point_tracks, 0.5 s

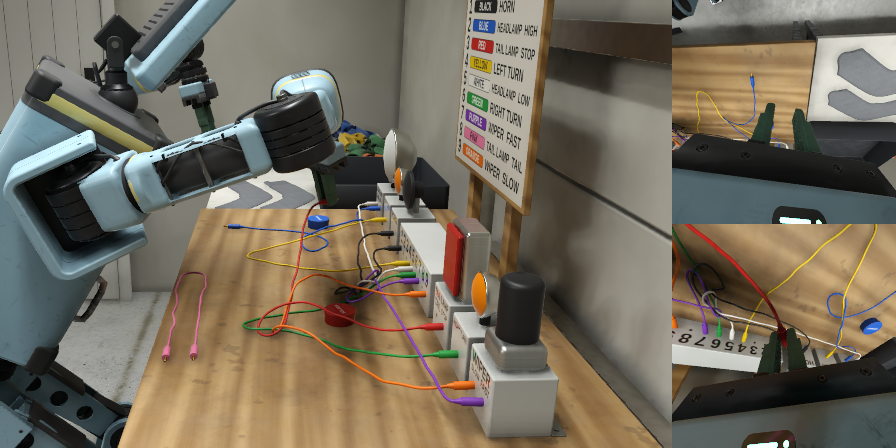R -15 -52 1384, 20 85 49, -66 -25 71, 10. L -313 -229 1734, 23 94 24, 18 -28 94, 26. Base. Camera 519, 3 -95 -30
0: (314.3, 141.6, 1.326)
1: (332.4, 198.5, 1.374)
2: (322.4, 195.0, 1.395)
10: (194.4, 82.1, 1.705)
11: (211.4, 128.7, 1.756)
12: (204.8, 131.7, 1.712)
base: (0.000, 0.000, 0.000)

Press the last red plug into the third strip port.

0: (353.1, 164.0, 1.366)
1: (370.3, 220.5, 1.401)
2: (367.6, 217.5, 1.419)
10: (194.4, 81.9, 1.705)
11: (211.4, 128.6, 1.756)
12: (204.8, 131.5, 1.712)
